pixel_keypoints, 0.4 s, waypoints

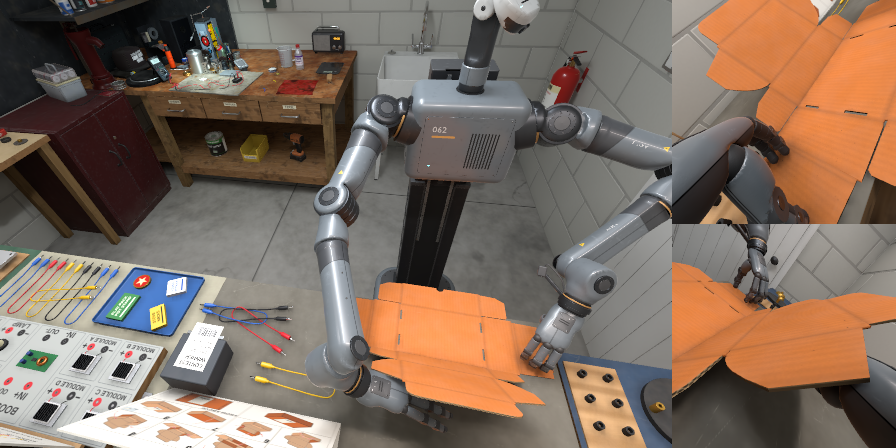R 138 397 714, 27 73 63, 93 -2 -38, 28, tips 57 103 74, 33 142 96, 6 153 101, -22 144 97. L 502 310 813, 3 72 70, 65 -54 53, 67, tips 16 -3 123, 27 -86 125, 6 -86 124, -16 -86 121. Base. Camera 831, -4 -71 -70

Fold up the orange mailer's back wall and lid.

R551724493551756493570761496t501500500i500501500m500500500r500500500 L717647511700668504691699514t501491501i500503500m500501500r500500500 B500500500
